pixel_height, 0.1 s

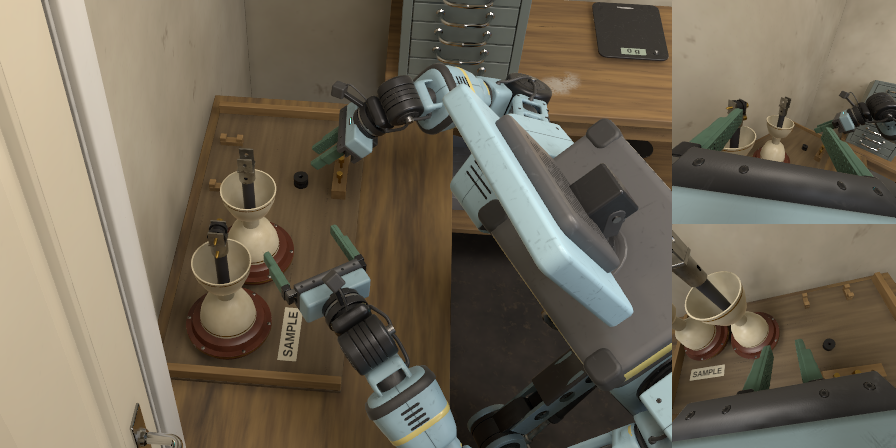R -22 1316 1312, -71 71 3, 5 0 100, 32. L -43 1200 987, -48 -3 88, 88 0 48, 110. Base. Camera 1523, 1 76 65, 100 -1 0

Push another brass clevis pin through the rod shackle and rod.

R332157166500500500500 L302246323 B500500500
